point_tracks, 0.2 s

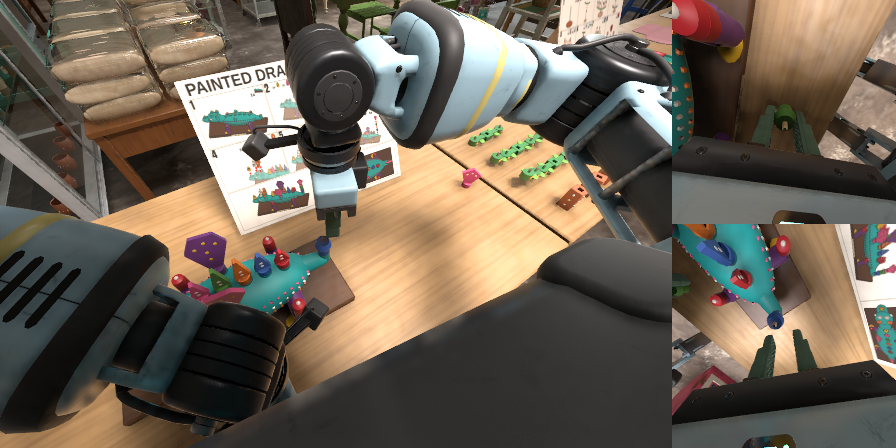R -8 -5 403, 0 61 79, -16 -78 60, 26. L -81 231 371, 1 60 80, 56 66 -50, 26. Base. Camera 473, 0 -60 -80
0: (328.4, 156.7, 0.308)
1: (332.2, 231.8, 0.390)
2: (327.9, 208.9, 0.417)
10: (257.3, 374.5, 0.275)
11: (285.4, 402.4, 0.359)
12: (270.9, 370.8, 0.382)
base: (0.000, 0.000, 0.000)

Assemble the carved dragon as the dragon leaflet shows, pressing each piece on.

0: (365.5, 131.3, 0.318)
1: (361.6, 209.7, 0.400)
2: (357.0, 188.6, 0.427)
10: (282.6, 334.5, 0.261)
11: (300.7, 364.7, 0.351)
12: (293.7, 351.1, 0.361)
